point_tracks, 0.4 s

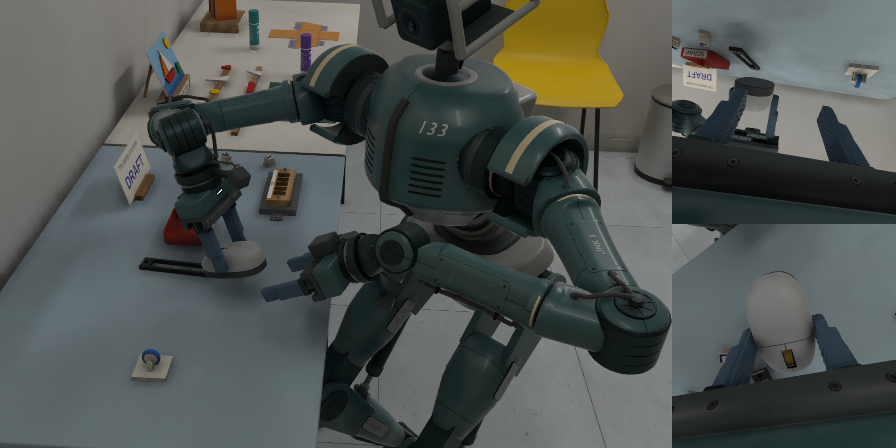R -167 47 1277, 29 87 40, -35 48 -80, 57. L -77 81 1203, -80 24 55, -40 46 -79, 74. Base. Camera 1585, 3 -86 -52
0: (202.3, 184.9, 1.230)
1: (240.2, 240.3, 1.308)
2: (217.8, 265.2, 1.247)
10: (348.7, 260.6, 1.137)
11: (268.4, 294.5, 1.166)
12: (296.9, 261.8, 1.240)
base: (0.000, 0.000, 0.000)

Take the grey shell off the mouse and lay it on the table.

0: (205.6, 204.1, 1.193)
1: (244.6, 262.4, 1.265)
2: (223.6, 285.2, 1.211)
10: (348.8, 260.4, 1.137)
11: (268.5, 294.3, 1.166)
12: (297.0, 261.5, 1.240)
